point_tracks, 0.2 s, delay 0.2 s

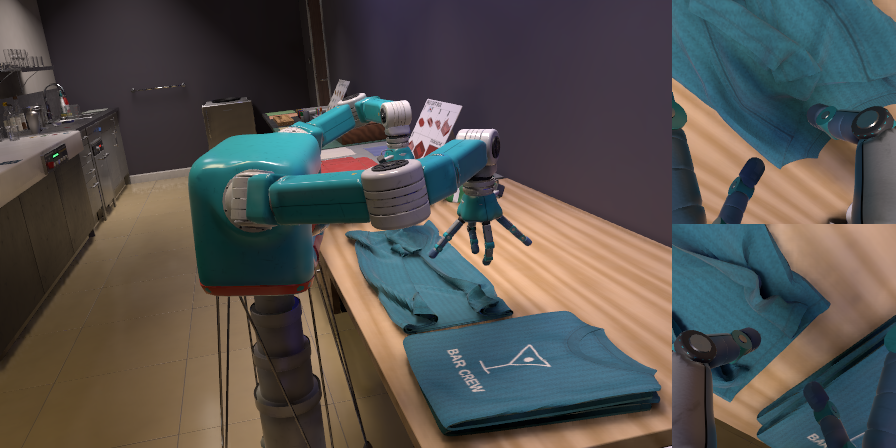R 286 59 1193, 10 95 30, 11 29 -95, 48, tips 0 -31 123, 96 0 109, 0 31 123, -96 0 108. L 179 -88 1665, 10 95 29, -98 14 -13, 48, tips 0 31 123, 95 0 110, 0 -31 123, -95 0 110. Base. Camera 1357, -11 -95 -29
0: (478.0, 194.2, 1.157)
1: (474.1, 247.2, 1.225)
2: (485.8, 258.7, 1.160)
3: (0.000, -0.031, 0.123)
4: (0.096, 0.000, 0.109)
5: (0.000, 0.031, 0.123)
6: (-0.096, 0.000, 0.108)
10: (397.2, 148.0, 1.630)
11: (388.1, 192.7, 1.660)
12: (412.0, 189.4, 1.669)
13: (0.000, 0.031, 0.123)
14: (0.095, 0.000, 0.110)
15: (0.000, -0.031, 0.123)
16: (-0.095, 0.000, 0.110)
base: (0.000, 0.000, 0.000)

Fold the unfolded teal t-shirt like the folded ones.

0: (477.1, 193.9, 1.156)
1: (473.2, 246.9, 1.225)
2: (485.1, 258.6, 1.159)
5: (0.000, 0.031, 0.124)
6: (-0.096, 0.000, 0.109)
10: (396.7, 147.8, 1.628)
11: (387.7, 192.6, 1.658)
12: (411.6, 189.3, 1.667)
14: (0.097, 0.000, 0.108)
15: (0.000, -0.030, 0.123)
16: (-0.097, 0.000, 0.108)
base: (0.001, 0.008, -0.166)
